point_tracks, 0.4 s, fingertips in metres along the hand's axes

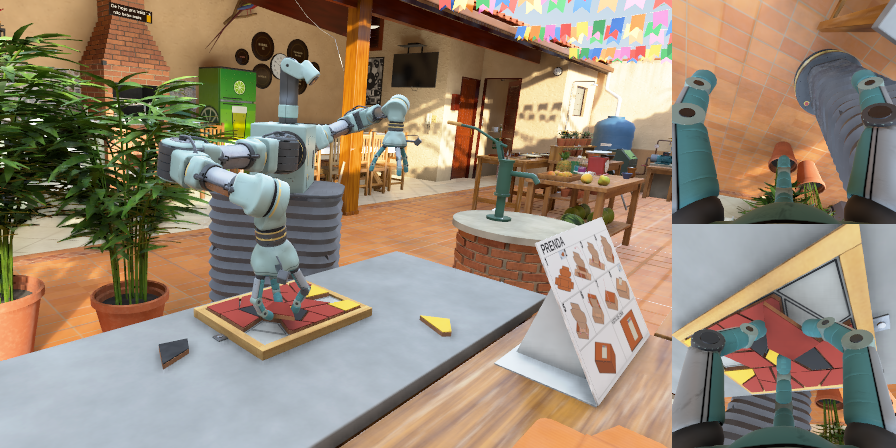R -113 169 957, 7 92 39, -97 -3 23, 43, tips 0 -29 146, 27 15 146, -25 14 146. L 219 -210 1818, -6 97 23, 19 23 -95, 142, tips 0 82 147, 71 -41 147, -71 -41 147. Base. Camera 454, 6 -97 -23
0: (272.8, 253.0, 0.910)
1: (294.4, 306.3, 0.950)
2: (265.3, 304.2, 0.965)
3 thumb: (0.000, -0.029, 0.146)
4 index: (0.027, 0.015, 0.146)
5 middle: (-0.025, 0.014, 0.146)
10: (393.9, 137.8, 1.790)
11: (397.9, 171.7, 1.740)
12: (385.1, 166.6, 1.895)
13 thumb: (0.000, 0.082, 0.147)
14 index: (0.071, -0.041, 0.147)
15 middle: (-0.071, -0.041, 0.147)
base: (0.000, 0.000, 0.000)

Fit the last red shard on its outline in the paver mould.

0: (261.0, 254.7, 0.911)
1: (280.8, 306.1, 0.957)
2: (258.1, 306.1, 0.963)
3 thumb: (0.000, -0.025, 0.145)
4 index: (0.019, 0.011, 0.144)
5 middle: (-0.017, 0.013, 0.144)
10: (394.1, 137.8, 1.791)
11: (398.1, 171.7, 1.740)
12: (385.3, 166.7, 1.895)
